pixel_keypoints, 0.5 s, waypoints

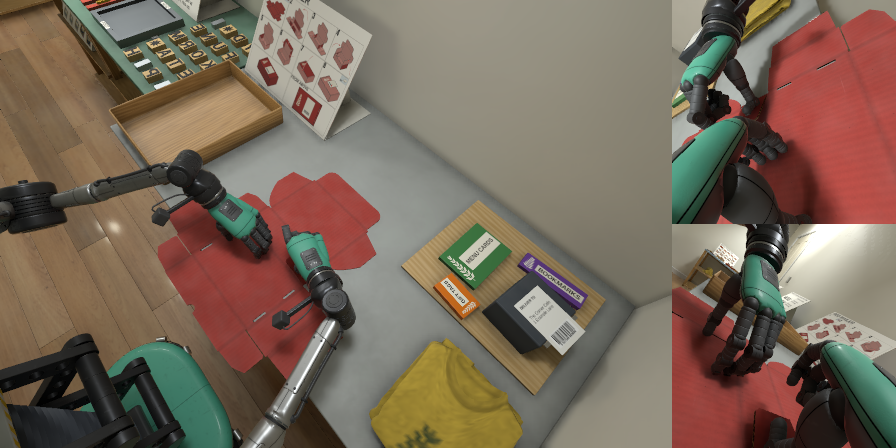R -99 58 783, -29 -2 96, -34 -93 -12, 22, tips 17 21 106, 17 72 107, 6 44 75, -10 40 66, -22 39 60. L -216 49 801, -3 52 85, -87 -43 23, 70, tips 15 -5 124, 21 -89 125, 4 -89 125, -12 -90 122, -28 -92 108. Base. Camera 734, 4 -52 -85

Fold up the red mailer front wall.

R470524410462535423457512427t500501500i500500500m500500500r500500500l500500500 L398495519392521517425549516t500497501i500500500m499489502r500500500l501500500
